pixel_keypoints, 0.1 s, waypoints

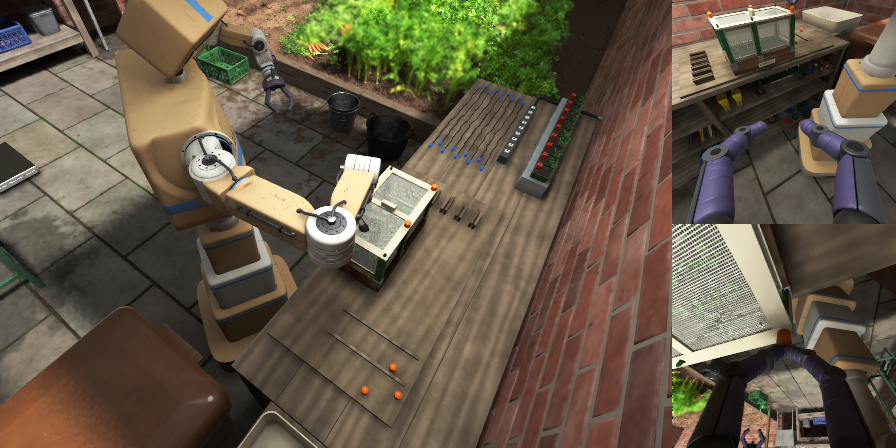R 9 -9 1041, -22 34 91, -84 41 -35, 0, tips 0 -7 146, 0 8 146. L -219 -473 1410, 35 94 -6, -90 32 -29, 38, tips 0 28 146, 0 -27 146. Base. Camera 1073, 4 -61 -79

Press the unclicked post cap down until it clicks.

R512474506t500502500i500496499 L437288501439331499454325502t500501499i500500501 B500500500
